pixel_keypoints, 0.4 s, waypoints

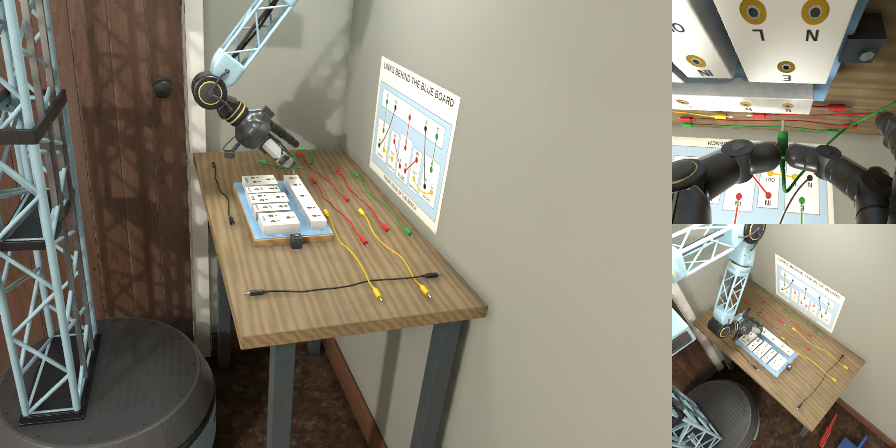R -116 -163 1486, 68 57 46, -23 -43 87, 3, tips 0 -15 159, 30 94 176, 0 11 161, -30 99 175. Camera 616, 8 -89 -44

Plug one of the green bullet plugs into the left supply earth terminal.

R419366502454411505453408501t500516489m500477485r500501500
